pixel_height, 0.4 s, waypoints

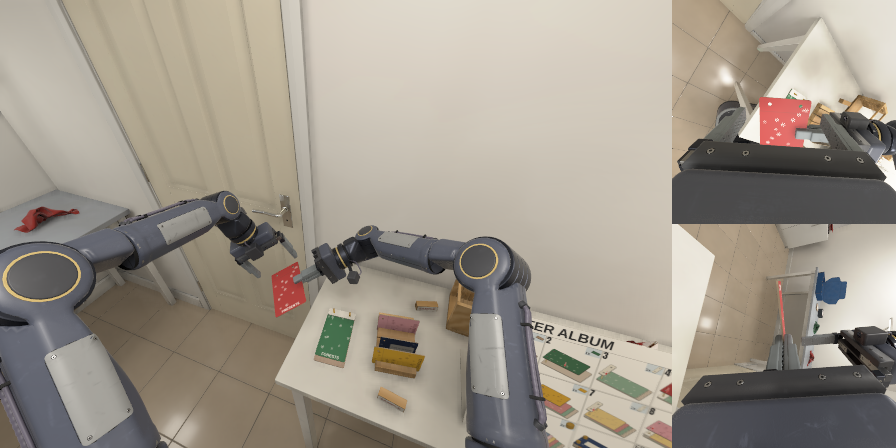R -102 560 474, -88 42 -24, -41 -91 -11, 1. L -169 532 510, 41 90 11, 87 -43 23, 108. Base. Camera 774, 0 61 79, 100 0 0

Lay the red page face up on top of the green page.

R298279214500500500499 L283270207500499501500 B500500500
